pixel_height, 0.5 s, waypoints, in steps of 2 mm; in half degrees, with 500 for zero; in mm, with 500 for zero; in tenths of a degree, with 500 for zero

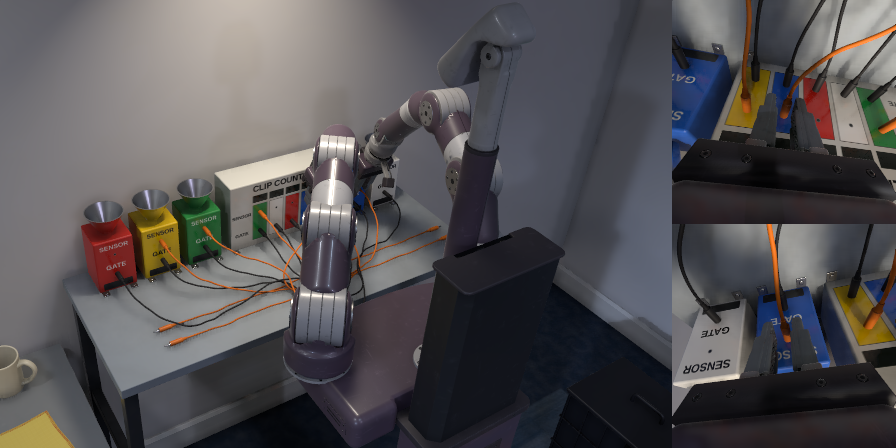R 135 996 1629, -23 91 34, -83 -1 -55, 20. L 12 996 1549, -22 91 34, -83 0 -55, 20. Base. Camera 1907, 4 57 82, 100 -7 0

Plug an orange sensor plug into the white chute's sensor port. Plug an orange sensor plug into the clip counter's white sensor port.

R370176477495520497500 L313193477496480497500 B500500500
